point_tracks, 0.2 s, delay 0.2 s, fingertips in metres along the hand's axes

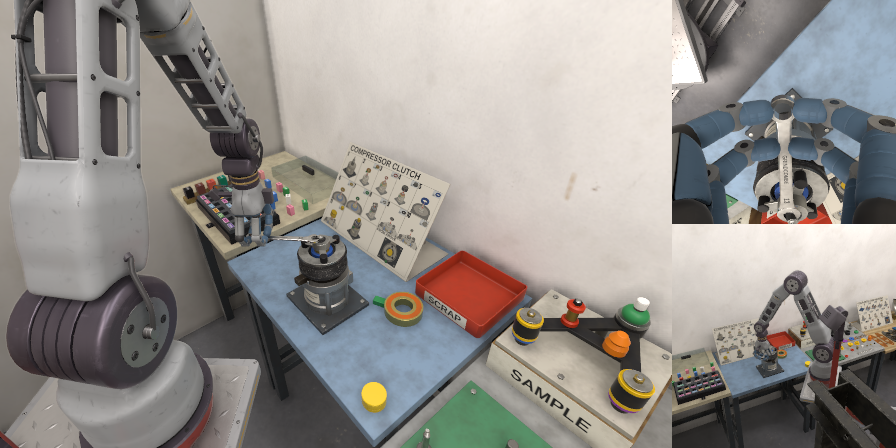R -183 37 855, 6 82 56, 11 -57 82, 13, tips 18 -15 130, 18 14 130, -18 11 130, -18 -11 130. Base. Camera 709, -6 -82 -56
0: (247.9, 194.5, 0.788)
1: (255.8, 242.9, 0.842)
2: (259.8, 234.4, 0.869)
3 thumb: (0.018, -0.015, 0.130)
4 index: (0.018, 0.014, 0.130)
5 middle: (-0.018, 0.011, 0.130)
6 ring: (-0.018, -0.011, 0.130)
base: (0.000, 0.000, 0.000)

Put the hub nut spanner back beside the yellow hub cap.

0: (246.2, 194.5, 0.787)
1: (254.8, 241.2, 0.846)
2: (257.2, 236.1, 0.863)
3 thumb: (0.018, -0.002, 0.121)
4 index: (0.018, -0.007, 0.114)
5 middle: (-0.018, -0.006, 0.121)
6 ring: (-0.018, 0.005, 0.122)
